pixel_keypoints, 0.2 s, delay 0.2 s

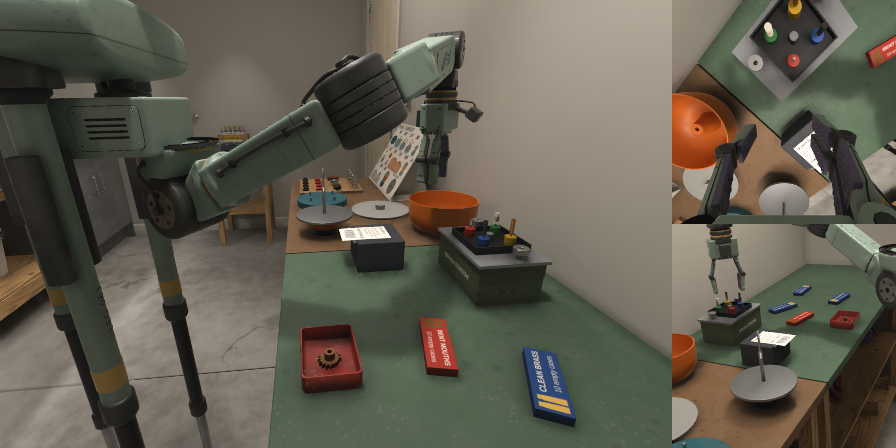R 223 -114 764, 2 94 34, -63 28 -72, 69. Base. Camera 382, -2 -94 -35

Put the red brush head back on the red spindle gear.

R587333534593409534574419530
